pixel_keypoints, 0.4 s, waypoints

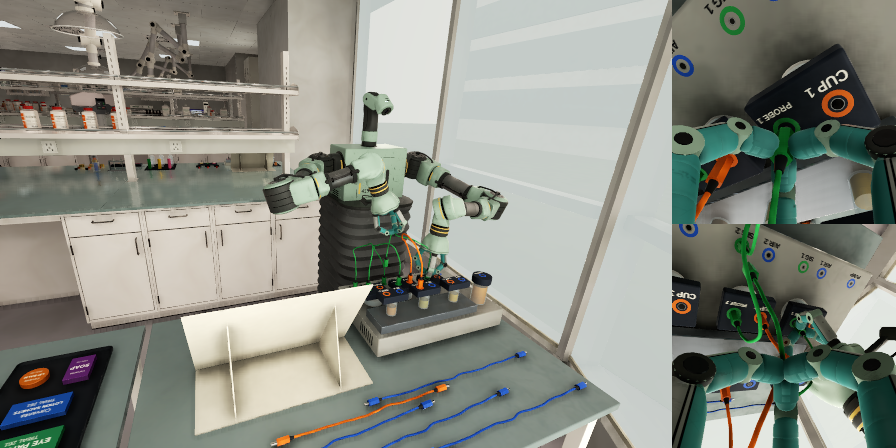R 195 28 1079, 38 84 38, 90 -43 5, 0, tips 0 -7 133, 7 3 133, -5 5 133. L 313 174 1124, -16 95 28, 94 7 33, 8, tips 0 12 131, 11 -6 131, -9 -5 132. Base. Camera 658, 4 -94 -33

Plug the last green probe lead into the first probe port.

R546464500553514500562508500t500518485i477488477m521486477 L597532505591580503587580506t500486487i479509484m520512483 B500500500
